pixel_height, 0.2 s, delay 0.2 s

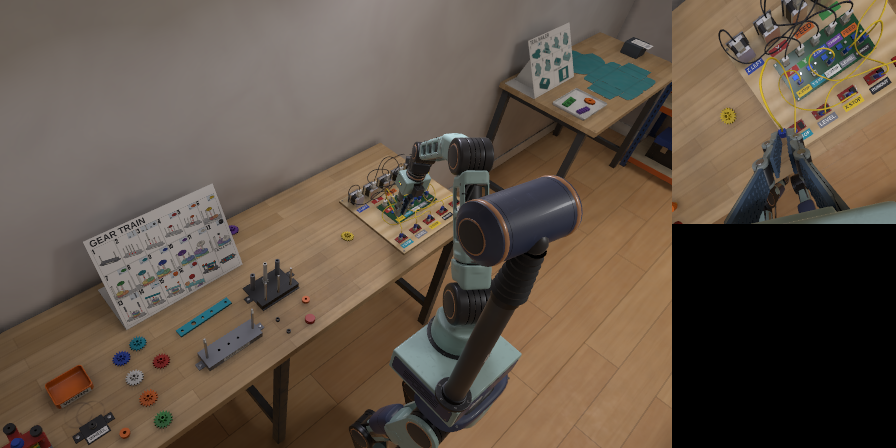R 344 1226 1316, -7 99 12, 92 2 39, 11. Base. Camera 1384, 7 71 70, 100 -9 0

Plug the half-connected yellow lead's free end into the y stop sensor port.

R411198143544473524489
